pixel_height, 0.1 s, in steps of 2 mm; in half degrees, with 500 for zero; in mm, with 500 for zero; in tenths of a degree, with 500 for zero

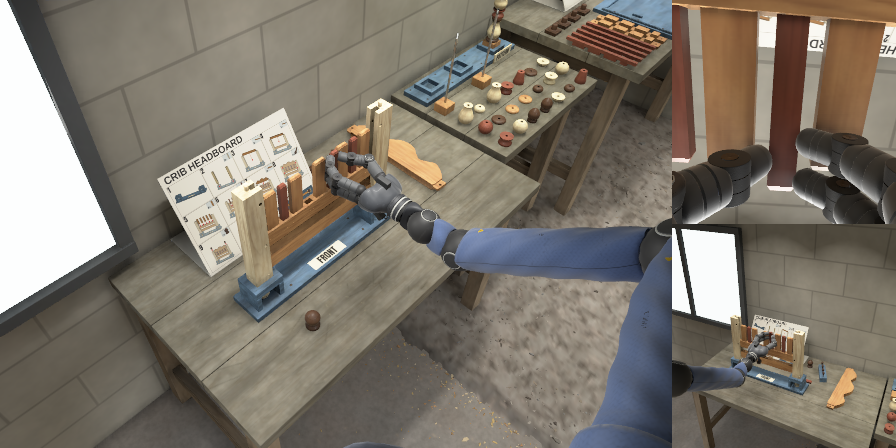R 11 858 983, -72 -10 68, -69 2 -73, 15, tips 0 -20 176, 15 17 177, -15 17 177. Base. Camera 1889, 1 74 68, 100 -1 0

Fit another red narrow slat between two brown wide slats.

R336162513498500498486t500513495i500490497m500490497
